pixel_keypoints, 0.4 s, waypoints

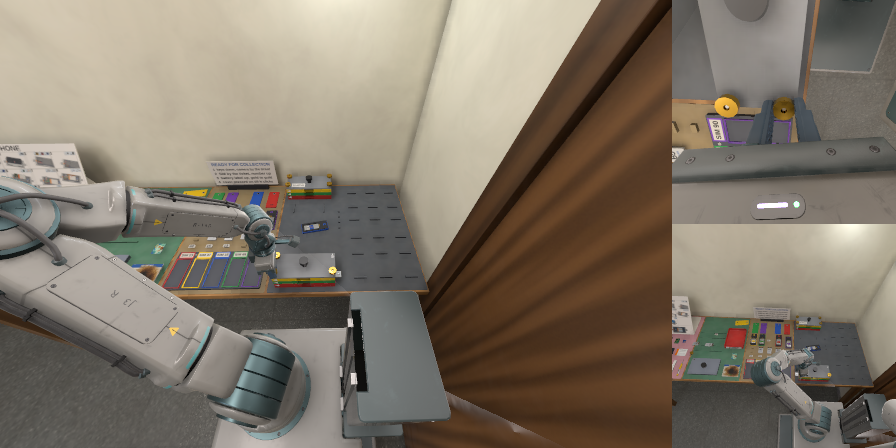R -199 148 708, -1 68 73, 16 73 -67, 23. Base. Head -91 47. Camera 704, 0 -68 -74

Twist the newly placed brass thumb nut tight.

R428535501441564492432574509 B500500500 E500500
